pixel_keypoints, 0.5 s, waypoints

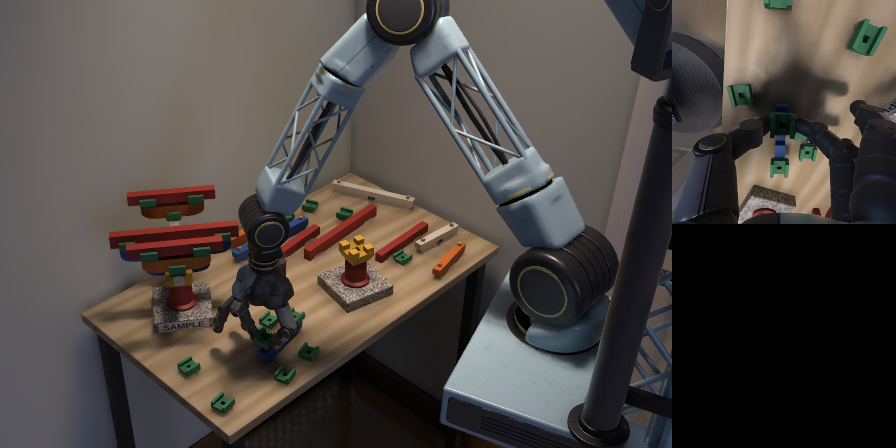R -143 222 1742, -4 82 57, -85 -34 42, 28, tips 0 -28 176, 30 95 176, 0 22 177, -30 94 176. Camera 1226, 1 -83 -56

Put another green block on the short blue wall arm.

R428602505435675506423667503t500509498i500500500m500487496r500500500
